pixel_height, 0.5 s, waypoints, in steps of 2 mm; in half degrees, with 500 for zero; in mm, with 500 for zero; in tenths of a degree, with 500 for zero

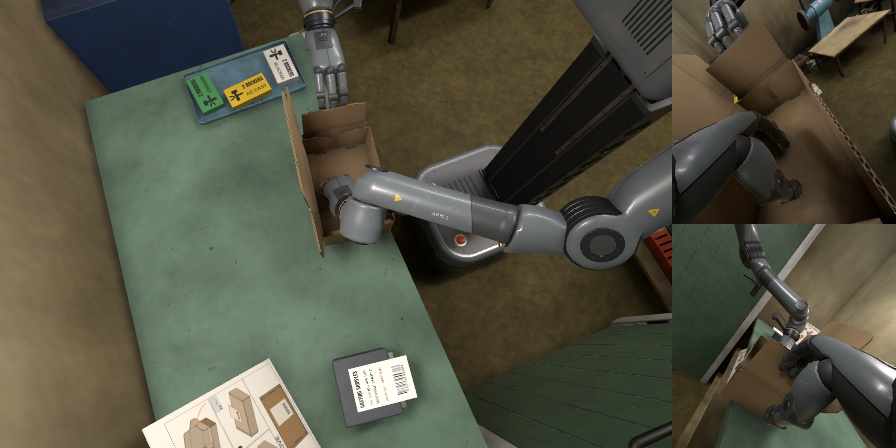R -9 729 515, 6 89 -44, 13 -45 -88, 53, tips 17 11 124, 27 81 125, 6 80 125, -16 81 121. L 13 838 306, 0 100 0, 39 1 -92, 49, tips 16 -14 123, 26 -79 125, 6 -80 125, -16 -81 121. Base. Camera 1657, -1 96 29, 100 1 0

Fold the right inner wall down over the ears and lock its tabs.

R337119461509497501498t500502500i500499500m500501500r500499500 L346206402499500498497t502495501i500500501m500495502r500500500 B500500500
